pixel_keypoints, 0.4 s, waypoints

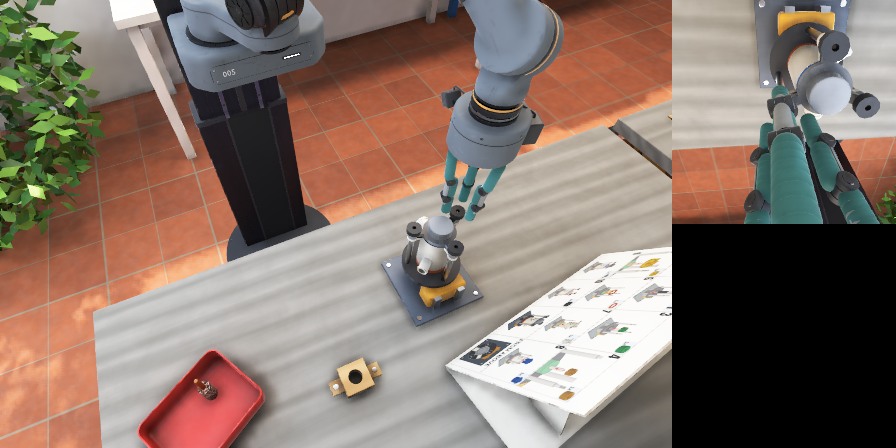R 213 -33 689, 4 58 81, -42 75 -52, 32. Base. Camera 1581, -4 -58 -81

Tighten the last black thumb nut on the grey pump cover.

R637405520624462517617494518 B500500500
